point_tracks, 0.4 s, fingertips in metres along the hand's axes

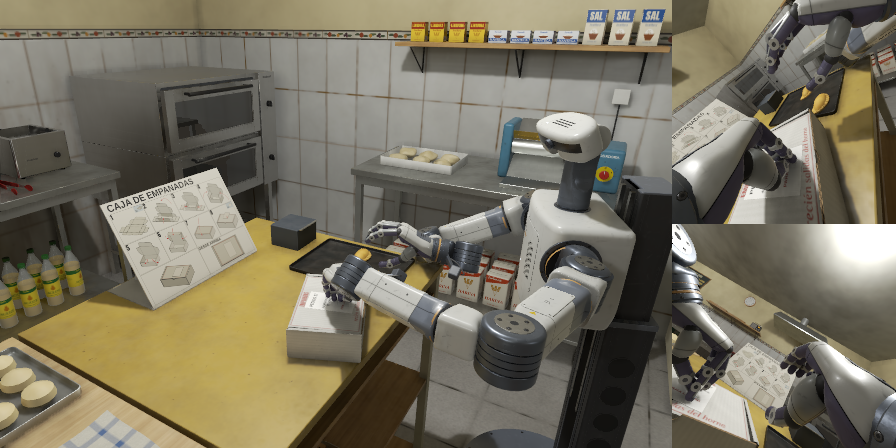R 103 68 1206, -87 36 34, -46 -86 -25, 60, tips 15 9 124, 21 84 126, 4 84 126, -12 85 121, -28 87 109. L 24 179 1151, -6 74 67, 14 67 -73, 0, tips 14 -49 117, 25 -48 125, 4 -50 124, -12 -51 122, -27 -53 110. Base. Camera 1568, 1 -93 -38
0: (420.1, 233.2, 1.165)
1: (382.8, 263.4, 1.216)
2: (369.0, 236.7, 1.197)
3 thumb: (0.015, 0.009, 0.124)
4 index: (0.021, 0.084, 0.126)
5 middle: (0.004, 0.084, 0.126)
6 ring: (-0.012, 0.085, 0.121)
7 little: (-0.028, 0.087, 0.109)
10: (348.8, 263.4, 1.071)
11: (345.4, 300.7, 1.144)
12: (344.2, 294.2, 1.158)
13 thumb: (0.014, -0.049, 0.117)
14 index: (0.025, -0.048, 0.125)
15 middle: (0.004, -0.050, 0.124)
16 ring: (-0.012, -0.051, 0.122)
17 little: (-0.027, -0.053, 0.110)
base: (0.000, 0.000, 0.000)

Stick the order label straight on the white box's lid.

0: (419.9, 233.3, 1.165)
1: (382.7, 263.6, 1.216)
2: (368.8, 236.7, 1.197)
3 thumb: (0.015, 0.009, 0.125)
10: (347.4, 251.4, 1.034)
11: (345.5, 297.5, 1.093)
12: (341.3, 278.0, 1.136)
13 thumb: (0.010, -0.014, 0.120)
14 index: (0.027, -0.082, 0.129)
15 middle: (0.003, -0.077, 0.127)
16 ring: (-0.012, -0.078, 0.122)
17 little: (-0.028, -0.080, 0.110)
